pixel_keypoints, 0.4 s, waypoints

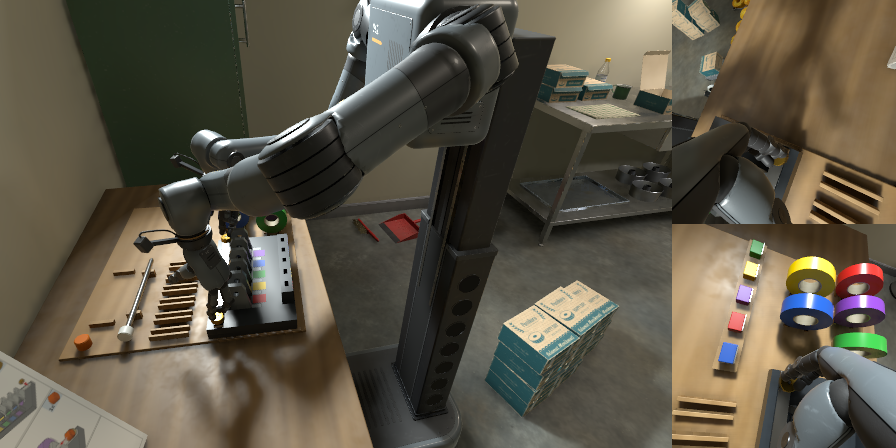R -310 17 972, -17 98 2, 23 3 97, 96, tips 17 -10 123, 29 103 124, 6 104 125, -13 41 66. L -292 147 786, -50 58 65, -78 -62 -4, 96, tips 17 10 123, 29 -102 125, 6 -104 124, -13 -40 67. Base. Camera 673, 2 -83 -56

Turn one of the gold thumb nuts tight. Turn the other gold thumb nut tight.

R388444503366511500391513499t500500500i500500500m500507500r500500500 L377564503339581503383631503t500500500i500498500m500486498r500500500
